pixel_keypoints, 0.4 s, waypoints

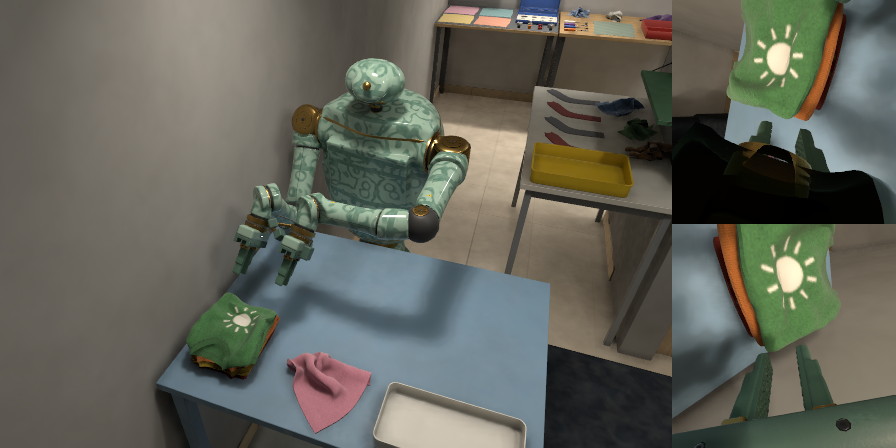R -263 125 1361, -36 93 3, -28 -8 -96, 24. L -143 151 1321, -39 92 4, 28 8 96, 24. Base. Camera 1072, -2 -80 -60

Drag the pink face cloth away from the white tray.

R420506500 L481541454476607459464608465 B500500500
